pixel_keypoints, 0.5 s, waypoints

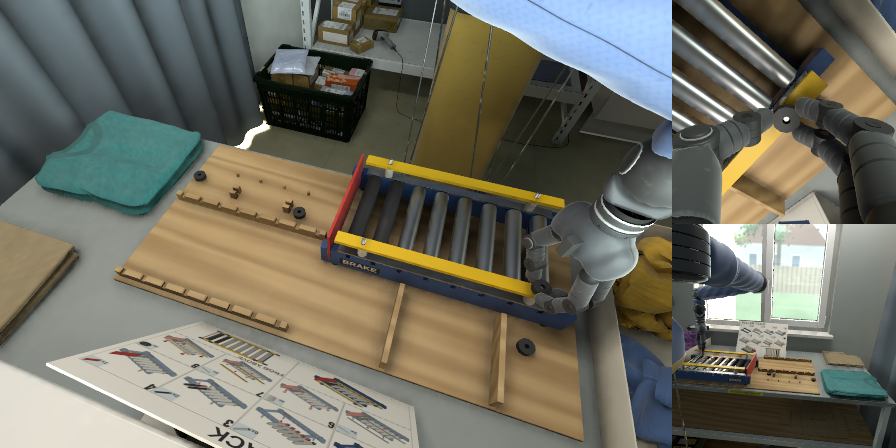R 347 100 569, 0 59 81, 31 77 -56, 19, tips 0 -22 176, 15 20 178, -15 20 177. Base. Camera 653, 0 -59 -81

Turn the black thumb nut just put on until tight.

R750530499702568505711608493t500496500i500504500m500505500 B500500500
